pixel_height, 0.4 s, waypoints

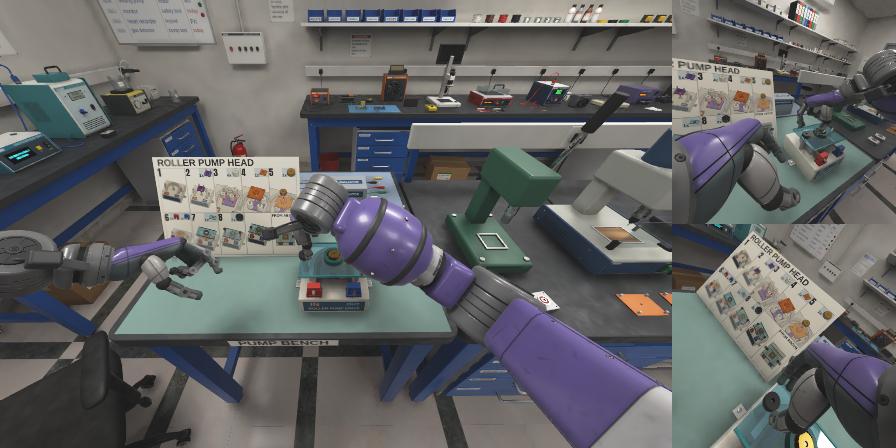R -74 394 365, 0 100 0, -35 0 94, 37, tips 15 21 124, 24 73 126, 6 73 125, -10 40 65. L -247 360 248, 68 71 -18, -25 0 -97, 26, tips 15 -19 125, 15 -75 125, 6 -43 74, -10 -41 66. Base. Head 0 41. Camera 545, 0 66 75, 100 0 0

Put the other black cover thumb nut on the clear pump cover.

R368232159499505500501t500499500i500501500m500501500r500500500 L205279185500500500501t500500500i499499500m500500500r500500500 B500500500
